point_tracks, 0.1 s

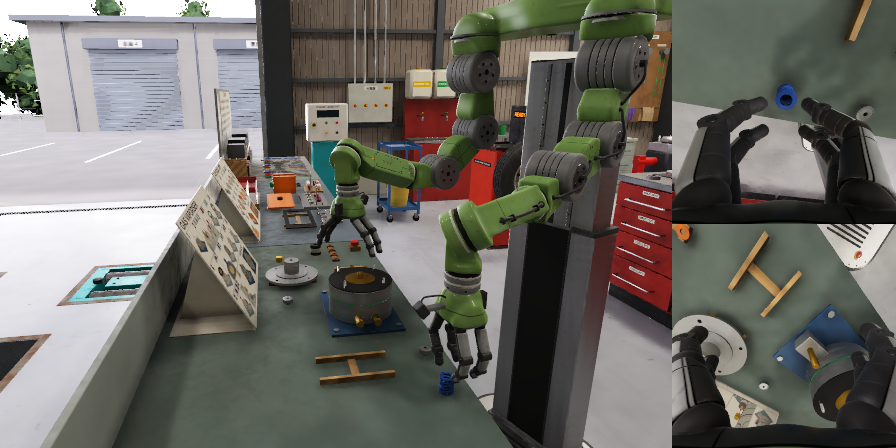R 34 66 1254, 2 96 27, 81 14 -57, 126, tips 19 -88 138, 18 88 138, -18 88 138, -18 -88 138. L 215 250 807, 1 96 28, -33 -26 91, 37, tips 19 26 147, 18 -26 147, -18 -26 147, -18 26 147. Base. Camera 519, -1 -96 -28
0: (346.9, 204.6, 1.222)
1: (326.4, 242.4, 1.296)
2: (369.8, 251.6, 1.212)
3: (0.019, -0.088, 0.138)
4: (0.018, 0.088, 0.138)
5: (-0.018, 0.088, 0.138)
6: (-0.018, -0.088, 0.138)
10: (459.8, 302.1, 0.774)
11: (446.7, 355.0, 0.833)
12: (464.9, 372.4, 0.781)
13: (0.019, 0.026, 0.147)
14: (0.018, -0.026, 0.147)
15: (-0.018, -0.026, 0.147)
16: (-0.018, 0.026, 0.147)
base: (0.000, 0.000, 0.000)

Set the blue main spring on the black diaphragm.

0: (344.5, 207.2, 1.235)
1: (324.2, 244.1, 1.310)
2: (366.9, 253.8, 1.226)
4: (0.018, 0.088, 0.137)
5: (-0.018, 0.089, 0.138)
10: (460.0, 301.8, 0.774)
11: (446.9, 354.7, 0.833)
12: (465.2, 372.1, 0.781)
13: (0.019, 0.027, 0.147)
14: (0.018, -0.027, 0.147)
15: (-0.018, -0.027, 0.147)
